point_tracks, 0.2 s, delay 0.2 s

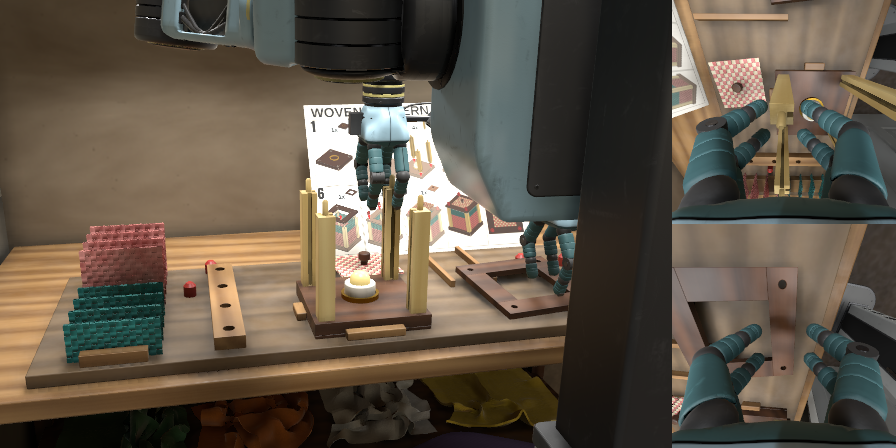R 316 75 969, -1 95 30, 33 29 -90, 46, tips 19 -31 131, 19 31 131, -19 31 131, -19 -31 131. L 65 -42 997, -1 96 29, 21 29 -93, 34, tips 18 25 131, 19 -25 131, -19 -24 131, -19 24 131. Base. Camera 414, 0 -96 -28
0: (565.2, 194.2, 0.932)
1: (542.0, 267.0, 0.998)
2: (570.4, 283.5, 0.939)
3: (0.019, -0.031, 0.131)
4: (0.019, 0.031, 0.131)
5: (-0.019, 0.031, 0.131)
6: (-0.019, -0.031, 0.131)
10: (381.9, 112.8, 0.962)
11: (384.3, 199.0, 0.972)
12: (374.4, 190.0, 1.022)
13: (0.018, 0.025, 0.131)
14: (0.019, -0.025, 0.131)
15: (-0.019, -0.024, 0.131)
16: (-0.019, 0.024, 0.131)
base: (0.000, 0.000, 0.000)

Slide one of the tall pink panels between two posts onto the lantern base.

0: (565.1, 194.2, 0.932)
1: (541.9, 267.0, 0.998)
2: (570.4, 283.5, 0.939)
10: (378.5, 90.6, 0.953)
11: (381.0, 177.9, 0.962)
12: (371.2, 169.8, 1.013)
13: (0.018, 0.026, 0.131)
15: (-0.019, -0.025, 0.131)
